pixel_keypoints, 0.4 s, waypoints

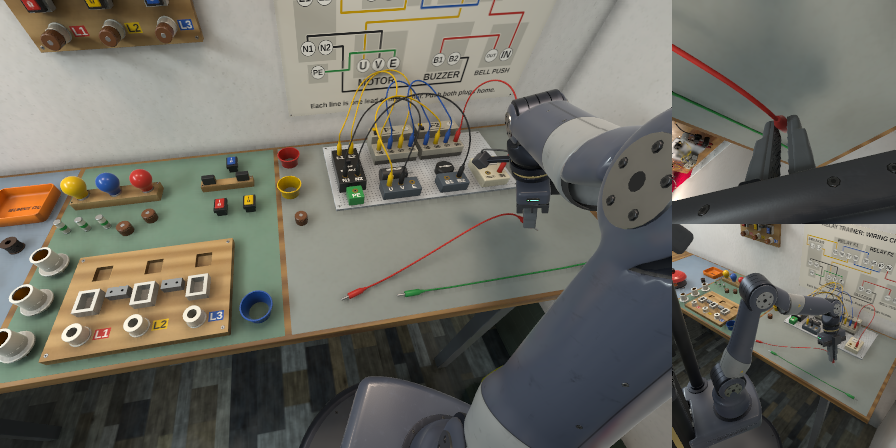R 383 -10 607, 37 67 65, 34 -75 58, 10. Base. Head 20 52. Camera 545, 0 -61 -79

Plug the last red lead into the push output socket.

R713395510684470537688463523 B500500500
